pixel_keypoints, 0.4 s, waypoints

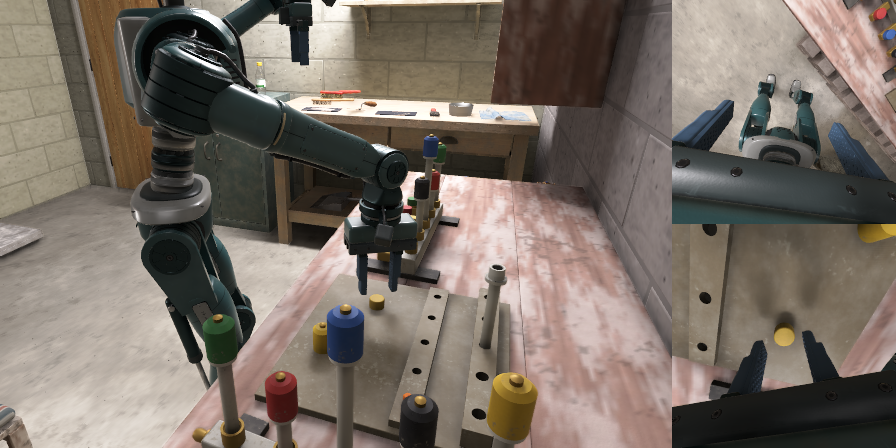R 72 104 762, 0 92 40, -98 8 -17, 42. L -89 -407 1097, 0 92 40, 25 39 -89, 110. Base. Camera 458, 0 -92 -40

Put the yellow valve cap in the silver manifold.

R542517518 L461172500 B500500500
